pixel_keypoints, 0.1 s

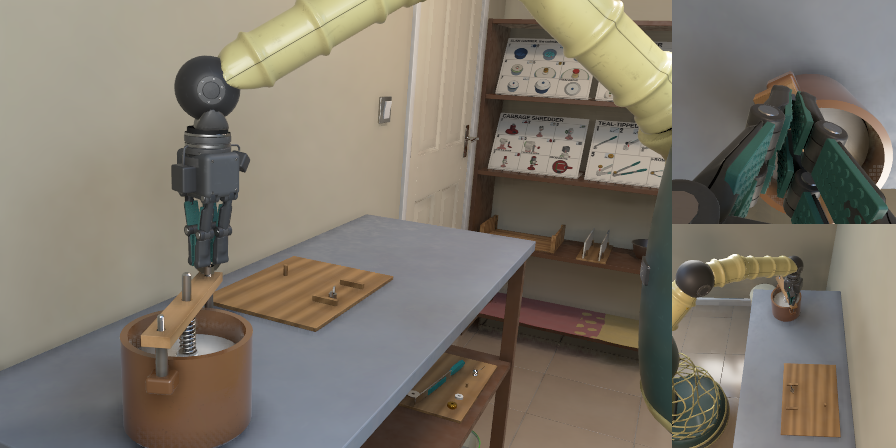R -183 41 936, -4 97 24, 68 21 -70, 3. Base. Camera 484, 4 -97 -24

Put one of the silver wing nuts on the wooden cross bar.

R372418500361533515385549485 B500500500
